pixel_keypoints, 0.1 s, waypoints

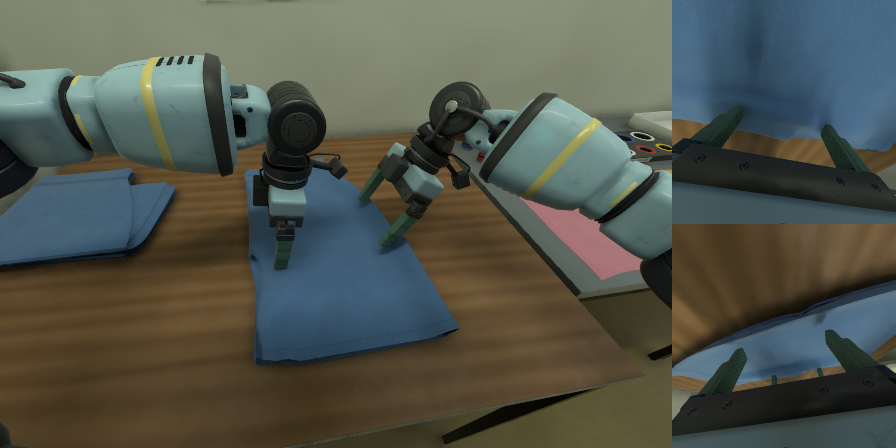R 72 -15 484, -51 69 52, 24 69 -68, 110. L -101 21 459, -23 73 64, 23 68 -69, 110. Base. Head 8 45. Camera 380, 0 -71 -71

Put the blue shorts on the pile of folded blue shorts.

R580416518527460514550531516 L452438518448566517441486514 B500500500 E502499
